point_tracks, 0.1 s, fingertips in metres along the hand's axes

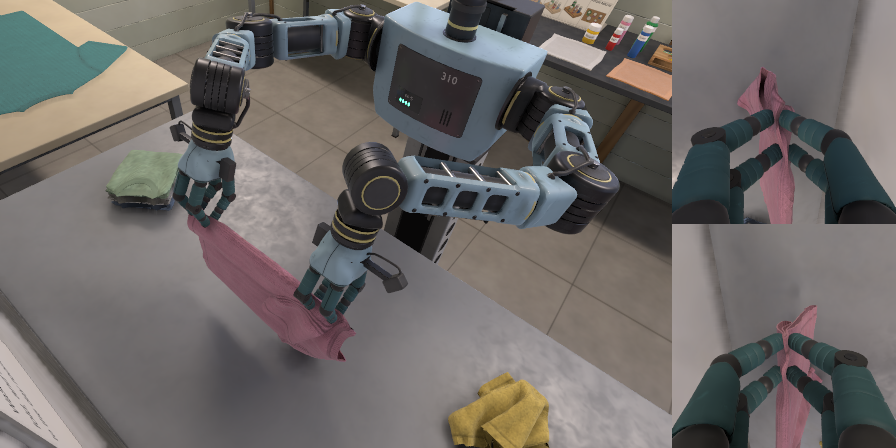R -229 -20 708, -28 80 53, 57 -31 76, 0, tips 18 -5 130, 19 11 131, -19 9 132, -19 -7 132. L -18 122 605, -28 80 53, -58 30 -76, 0, tips 18 1 130, 19 -15 130, -19 -7 128, -19 9 128. Base. Camera 787, 9 -67 -74
0: (209.1, 148.7, 0.644)
1: (196.2, 213.2, 0.701)
2: (205.7, 209.8, 0.716)
3 thumb: (0.018, -0.005, 0.130)
4 index: (0.019, 0.011, 0.131)
5 middle: (-0.019, 0.009, 0.132)
6 ring: (-0.019, -0.007, 0.132)
10: (347.2, 243.2, 0.541)
11: (318.3, 309.8, 0.597)
12: (326.5, 303.5, 0.612)
13 thumb: (0.018, 0.001, 0.130)
14 index: (0.019, -0.015, 0.130)
15 middle: (-0.019, -0.007, 0.128)
16 ring: (-0.019, 0.009, 0.128)
base: (0.000, 0.000, 0.000)

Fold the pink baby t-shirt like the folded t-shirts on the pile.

0: (197.0, 143.7, 0.620)
1: (180.6, 211.7, 0.671)
2: (190.9, 208.9, 0.686)
3 thumb: (0.019, 0.032, 0.097)
4 index: (0.019, -0.039, 0.077)
5 middle: (-0.019, -0.041, 0.074)
6 ring: (-0.019, 0.042, 0.074)
10: (339.9, 242.1, 0.516)
11: (306.8, 313.6, 0.566)
12: (315.5, 307.6, 0.582)
13 thumb: (0.019, -0.034, 0.097)
14 index: (0.019, 0.035, 0.081)
15 middle: (-0.019, 0.036, 0.082)
16 ring: (-0.019, -0.035, 0.084)
